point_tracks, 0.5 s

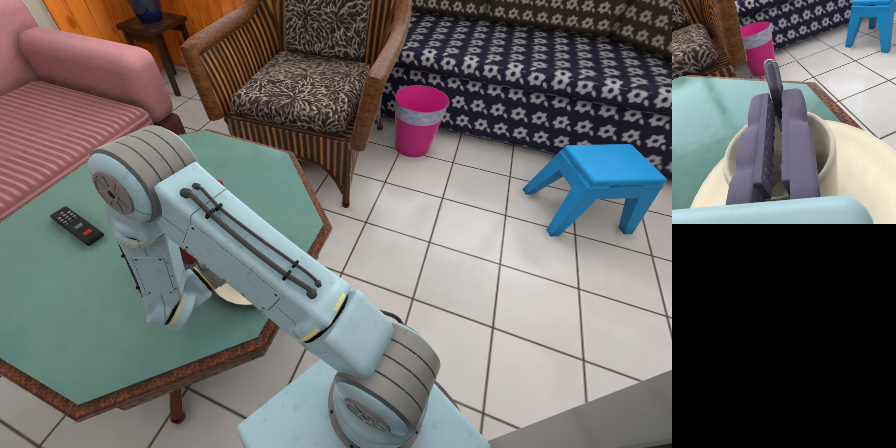R -189 39 713, 68 -61 40, 73 53 -43, 6. Base. Camera 1161, 0 -65 -76
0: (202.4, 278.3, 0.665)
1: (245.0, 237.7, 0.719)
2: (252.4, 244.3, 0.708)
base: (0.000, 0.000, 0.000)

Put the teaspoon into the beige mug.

0: (203.3, 279.5, 0.668)
1: (243.7, 237.2, 0.725)
2: (255.1, 247.4, 0.708)
